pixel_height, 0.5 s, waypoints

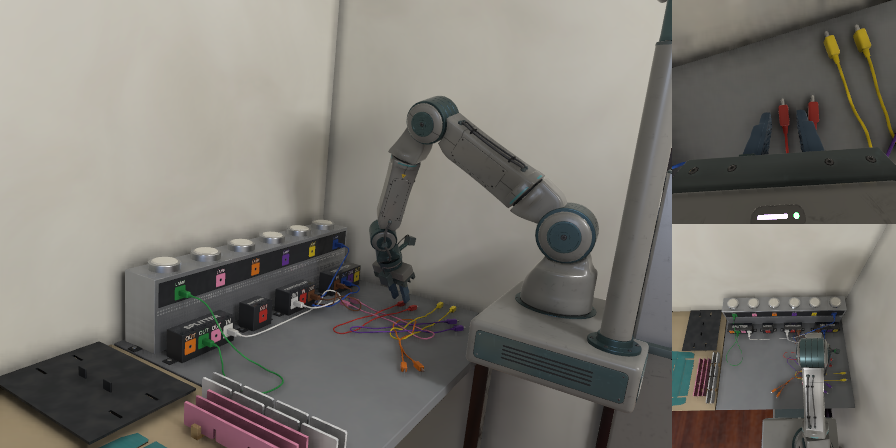R 228 540 1525, 34 87 35, 71 1 -71, 30. Camera 573, 2 22 98, 100 -8 0

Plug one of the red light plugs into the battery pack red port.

R400301013500500500476
